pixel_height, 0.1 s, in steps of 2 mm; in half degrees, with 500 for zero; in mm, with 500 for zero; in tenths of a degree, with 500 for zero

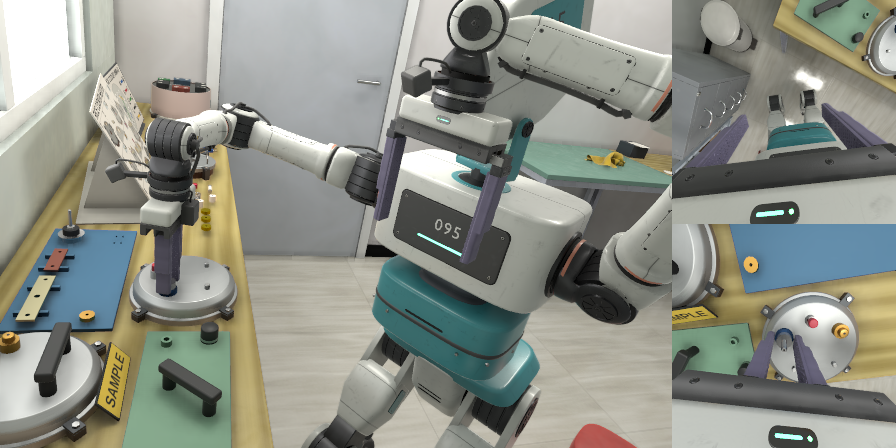R -222 496 734, 0 100 -1, 4 1 100, 33. L 160 257 578, 0 100 0, -74 0 67, 128. Base. Camera 1360, 7 42 91, 99 -16 0

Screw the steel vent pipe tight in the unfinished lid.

R167279432501447500500 L422229551 B500500500
